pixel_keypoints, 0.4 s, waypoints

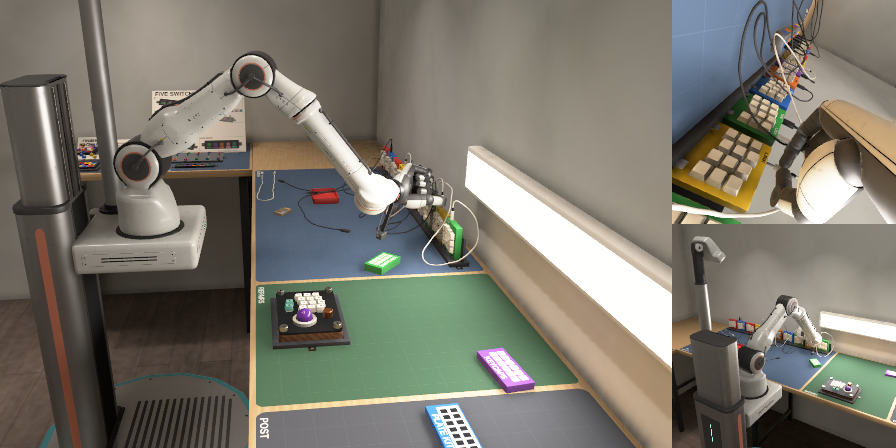R 309 -74 1714, 96 12 26, -20 -37 91, 0, tips 24 55 155, 26 77 158, 9 64 88, -14 62 79, -32 60 72. Base. Camera 659, 1 -94 -35

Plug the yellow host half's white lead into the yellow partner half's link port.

R567451500608462497605456502t506531480i508470477m500500500r500500500l501500500
